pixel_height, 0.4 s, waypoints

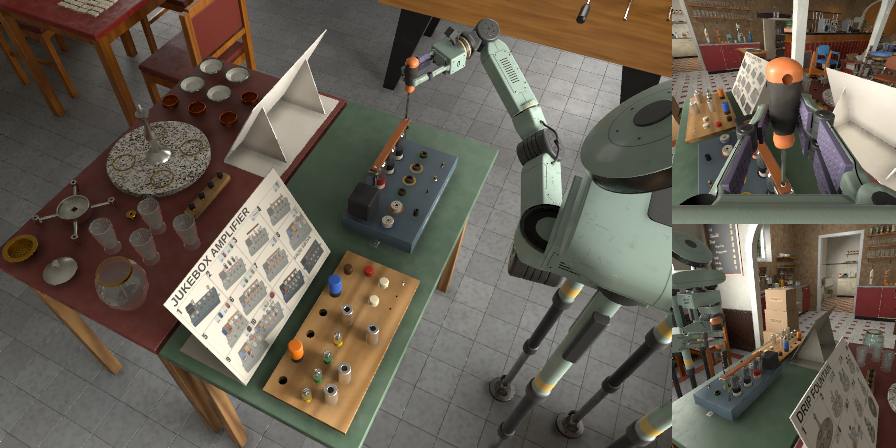R 189 895 1178, -83 13 -54, -54 0 84, 32. Base. Camera 1189, -1 79 61, 100 2 0

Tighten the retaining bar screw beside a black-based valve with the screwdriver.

R412077288499525499487 B500500500
